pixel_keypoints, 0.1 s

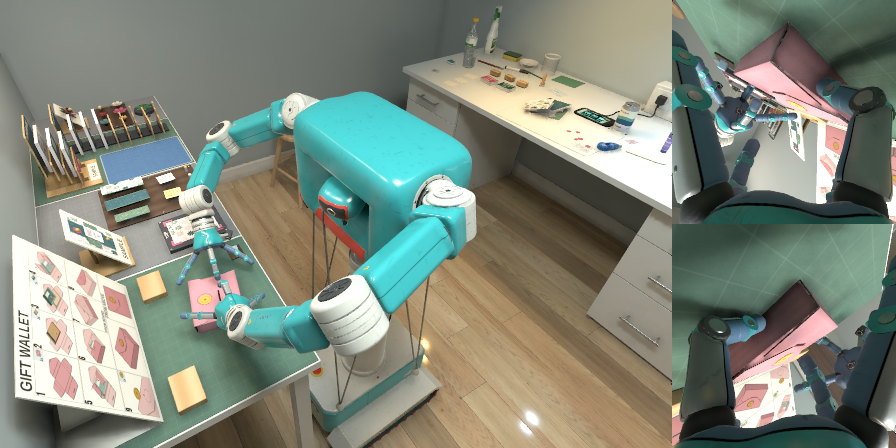R -318 139 1129, 28 96 -6, 27 -14 -95, 50, tips 0 -32 122, 96 0 108, 0 32 123, -96 0 109. L -271 194 1023, -48 -6 88, 12 98 13, 80, tips 0 47 123, 94 0 111, 0 -47 123, -96 0 109. Base. Camera 881, 0 -75 -66

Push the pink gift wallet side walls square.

R370512500381576503381576497t500500501i500500500m500500500r500500500 L401635502391648502384585501t500500500i503500497m500500500r500500500 B500500500
